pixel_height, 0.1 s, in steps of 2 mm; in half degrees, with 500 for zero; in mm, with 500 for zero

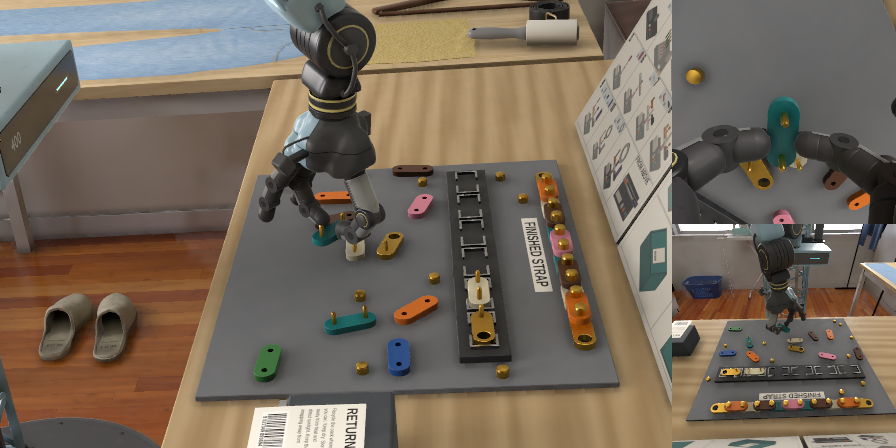R -64 683 1281, -9 99 8, -70 -12 70, 18, tips 0 -23 158, 30 98 175, 0 19 160, -30 98 175. Camera 1512, -4 47 88, 100 9 0

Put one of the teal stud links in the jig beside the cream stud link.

R365228414500480500485t500505498i500496501m500492497r500496502
